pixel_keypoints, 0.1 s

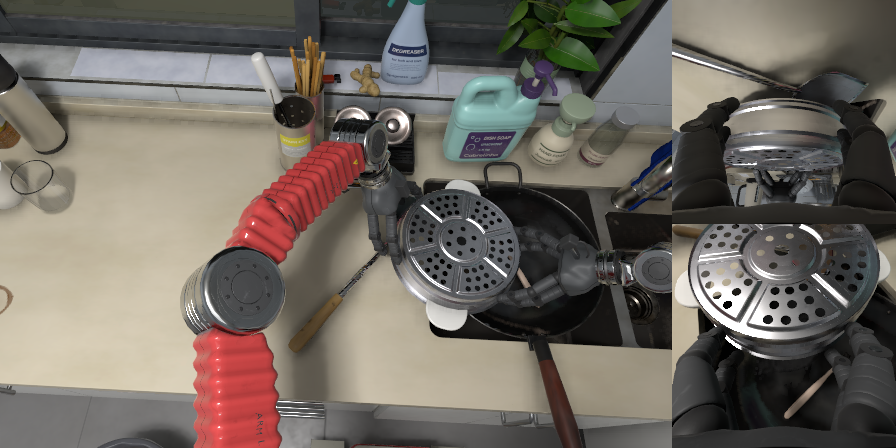R 344 86 875, -71 8 70, 36 -81 46, 126, tips 16 -73 146, 18 75 146, -18 60 149, -18 -60 149. L 126 3 894, 38 56 73, 35 -82 45, 106, tips 18 63 149, 18 -59 149, -18 -74 145, -18 75 145. Camera 1661, 2 -45 -89

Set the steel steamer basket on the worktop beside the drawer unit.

R742552460667604471681509465t502508503i500488504m500501501r500499501 L542441479573455479554541479t500500500i500500501m500515505r500486504
